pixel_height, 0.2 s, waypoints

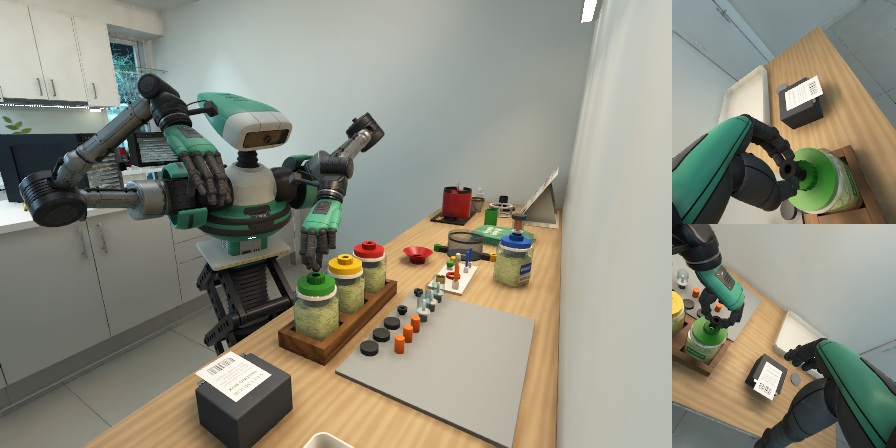R -259 125 672, -1 100 -1, 80 0 -60, 96, tips 15 -12 123, 21 106 124, 4 106 125, -13 107 122, -28 104 102. L -48 285 707, 1 100 -1, 35 0 94, 18, tips 15 -30 124, 23 -63 125, 7 -63 126, -10 -43 56, -22 -41 51. Base. Camera 491, 0 27 96, 100 1 0

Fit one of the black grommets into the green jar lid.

R206193366 L315264195500500500485t501489497i499505499m499508497r500500500l500500500 B500500500
